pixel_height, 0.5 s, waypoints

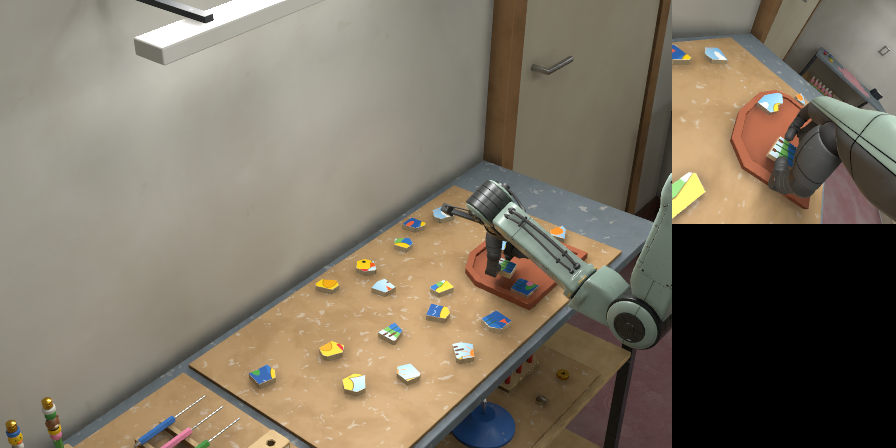R 326 1172 1636, -1 100 2, 62 -1 79, 19, tips 22 30 129, 23 82 130, 8 54 76, -14 52 68. Base. Camera 1227, -1 54 84, 100 2 0

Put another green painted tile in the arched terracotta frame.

R504270049498508499484t500505498i501494498m500500500r500500500 B500500500
